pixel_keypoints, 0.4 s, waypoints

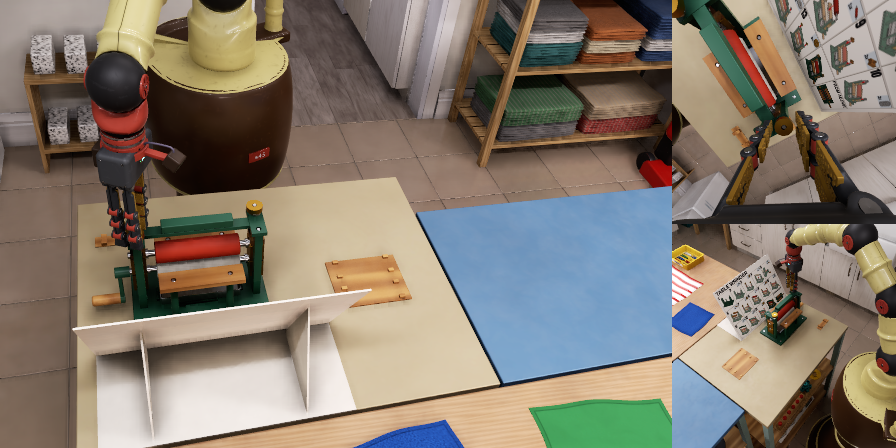R -335 6 1133, -11 73 67, -20 65 -74, 37. Base. Camera 1017, 11 -73 -68

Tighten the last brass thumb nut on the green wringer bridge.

R292420501290491494309518507 B500500500
